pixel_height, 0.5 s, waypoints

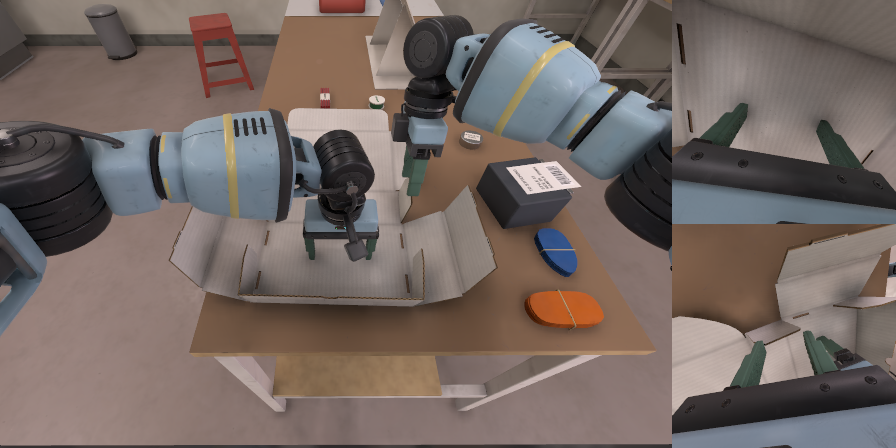R 134 375 399, -2 98 -20, -3 -20 -98, 51. L 8 470 307, 0 100 1, -100 0 0, 93. Base. Head 0 52. Camera 485, 0 78 62, 100 0 0

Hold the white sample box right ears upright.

R410181104499500500499 L339254005500500500501 B500500500 E500500
